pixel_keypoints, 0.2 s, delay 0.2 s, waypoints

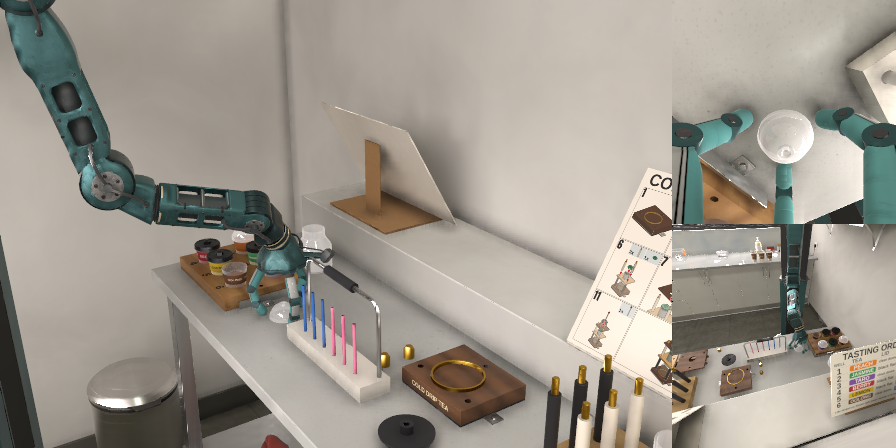R -103 172 1557, 3 93 36, -60 31 -74, 71, tips 0 -43 153, 38 22 152, -38 22 152. Base. Camera 736, -3 -93 -36

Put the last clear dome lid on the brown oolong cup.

R445546500458617495436637506t500511500i490494500m510494500 B500500500
